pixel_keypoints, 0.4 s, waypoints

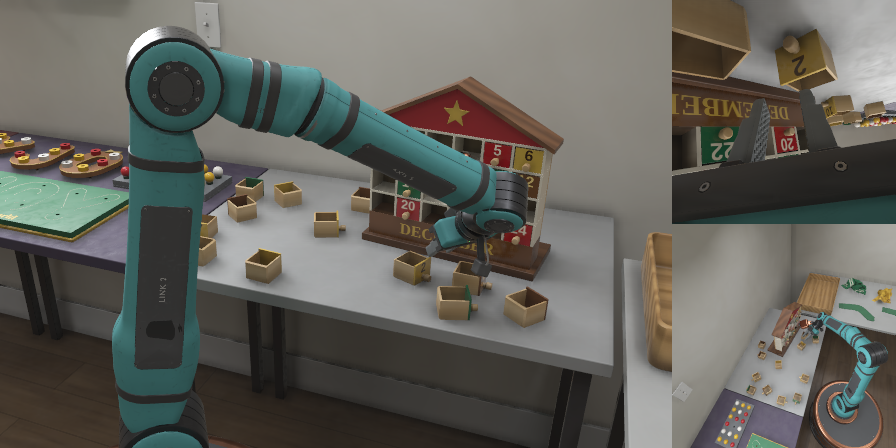R 201 46 1287, -30 36 88, -90 18 -38, 30. Base. Camera 671, 1 -90 -43

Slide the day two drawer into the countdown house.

R637490512609534501593547490 B500500500
